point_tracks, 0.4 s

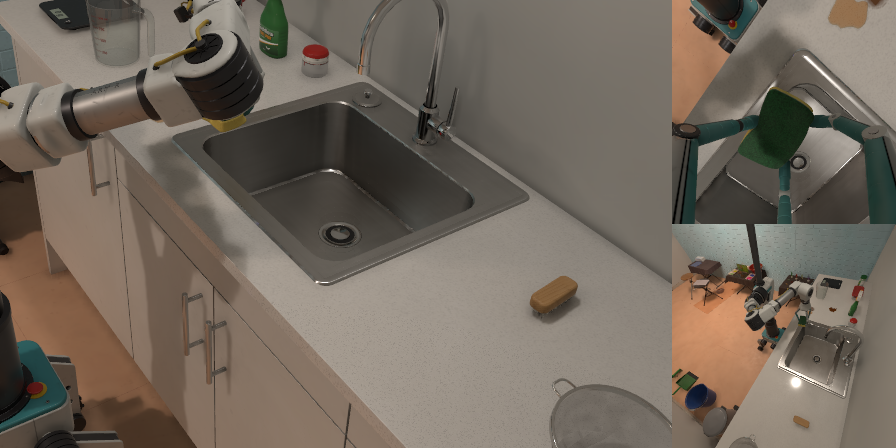R -210 -224 1629, -8 79 60, 69 -40 61, 65, tips 0 -39 200, 33 21 200, -33 20 200. Base. Camera 1852, 8 -79 -60
0: (223.7, 46.4, 1.557)
1: (206.4, 111.7, 1.604)
2: (240.8, 97.6, 1.655)
3: (0.000, -0.039, 0.200)
4: (0.033, 0.021, 0.200)
5: (-0.033, 0.020, 0.200)
base: (0.000, 0.000, 0.000)

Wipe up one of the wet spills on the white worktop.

0: (223.8, 46.5, 1.557)
1: (209.6, 110.5, 1.608)
2: (237.9, 98.9, 1.651)
3: (0.000, -0.034, 0.199)
4: (0.029, 0.017, 0.200)
5: (-0.029, 0.017, 0.200)
base: (0.004, 0.078, 0.002)
